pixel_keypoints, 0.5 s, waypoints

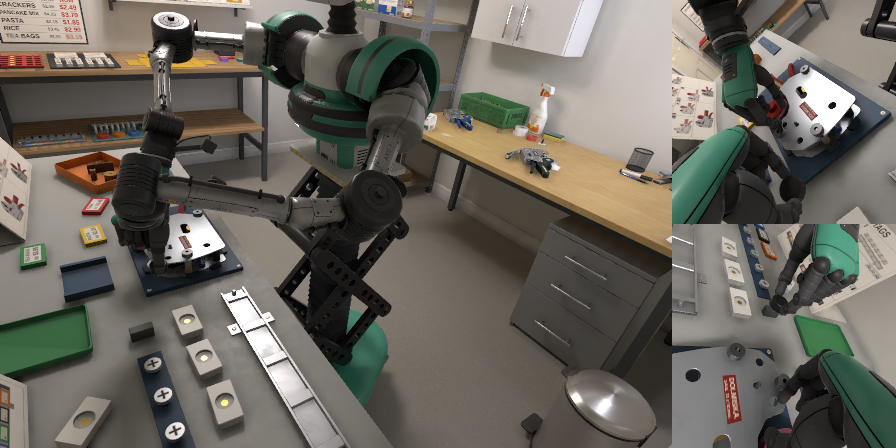R -366 19 841, -9 86 50, -12 49 -86, 16, tips 15 22 124, 16 64 124, 6 43 74, -10 40 66, -21 39 60. L -307 64 707, -9 86 50, 46 49 -74, 13, tips 15 -27 124, 15 -66 125, 7 -45 63, -11 -43 56, -22 -42 51. Base. Camera 537, 10 -85 -51

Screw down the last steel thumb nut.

R319441479332513485321529478t500501500i499512502m500500500r500500500l500500499 L313462499322559507321550493t501486496i503514496m500500500r500500500l500500500 B500500500
